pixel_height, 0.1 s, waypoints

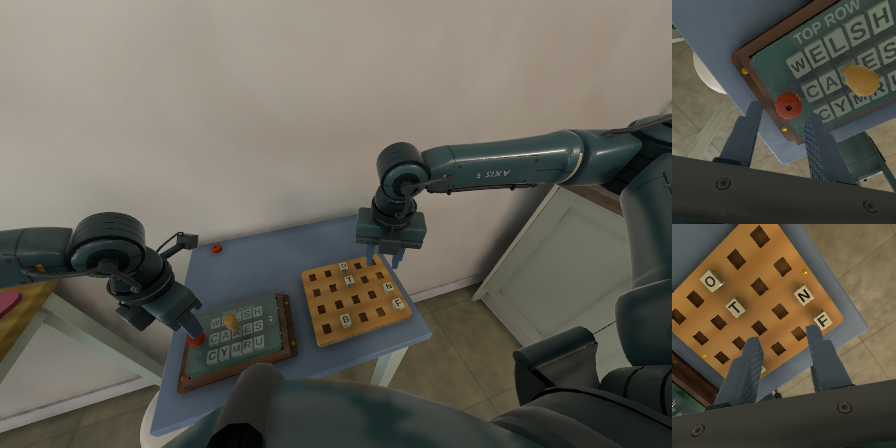R 94 354 296, 2 100 8, 99 -1 -15, 40. L -270 401 187, -1 100 0, 90 1 -44, 38. Base. Camera 496, 0 65 76, 100 0 0

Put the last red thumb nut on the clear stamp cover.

R381260142500500501500 L184302115505487498500 B500500500
